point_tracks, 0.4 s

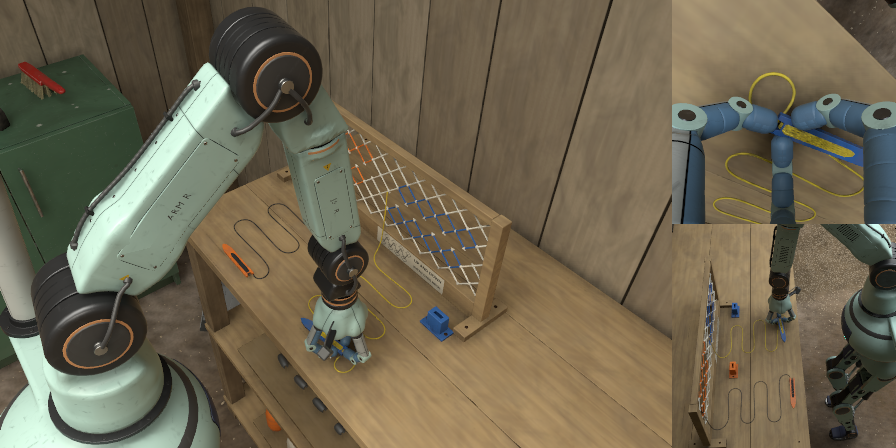R 11 231 1095, 3 74 67, -69 -47 55, 15, tips 0 -14 131, 15 7 132, -14 7 131. Base. Camera 1742, -1 -74 -68
0: (339.2, 307.9, 1.014)
1: (347.9, 356.3, 1.085)
2: (334.4, 345.1, 1.104)
3: (0.000, -0.014, 0.131)
4: (0.015, 0.007, 0.132)
5: (-0.014, 0.007, 0.131)
base: (0.000, 0.000, 0.000)

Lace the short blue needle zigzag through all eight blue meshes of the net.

0: (338.5, 286.5, 0.989)
1: (344.1, 335.2, 1.064)
2: (336.5, 328.2, 1.076)
3: (0.000, -0.012, 0.130)
4: (0.008, 0.005, 0.129)
5: (-0.008, 0.005, 0.128)
